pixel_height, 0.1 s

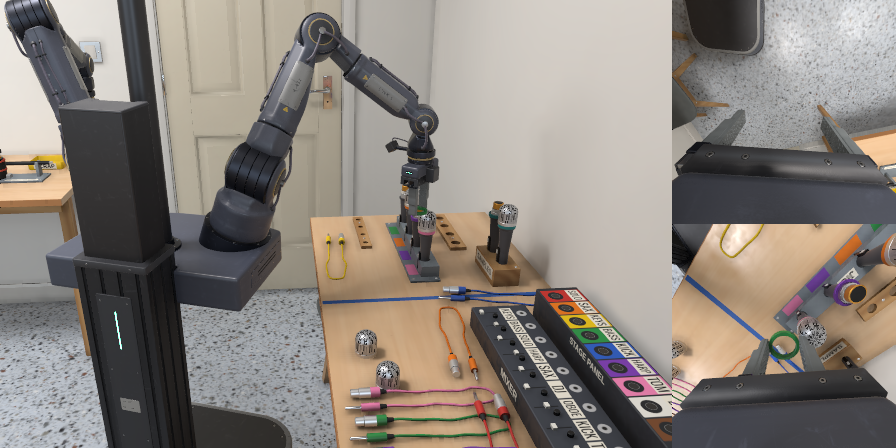R 207 536 1397, 0 100 0, 58 0 82, 42. L -716 447 1683, 0 100 0, -97 0 25, 110. Base. Camera 734, 0 38 92, 100 0 0

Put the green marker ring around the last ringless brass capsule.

R415195210500492500489 L089143287500500500500 B500500500
